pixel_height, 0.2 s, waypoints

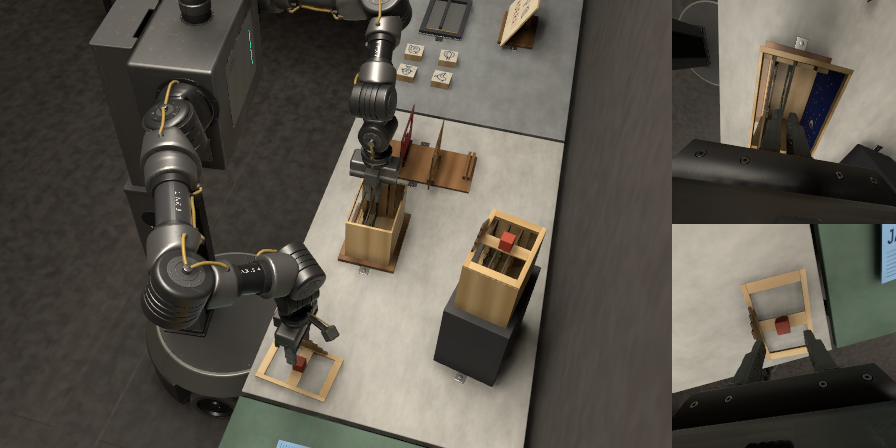R -74 1331 794, -1 100 0, -38 0 -93, 54. L 95 1276 1178, 0 100 0, 96 0 -28, 9. Camera 1428, 0 76 65, 100 0 0

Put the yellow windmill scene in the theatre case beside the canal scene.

R297346097 L380179182500500500501
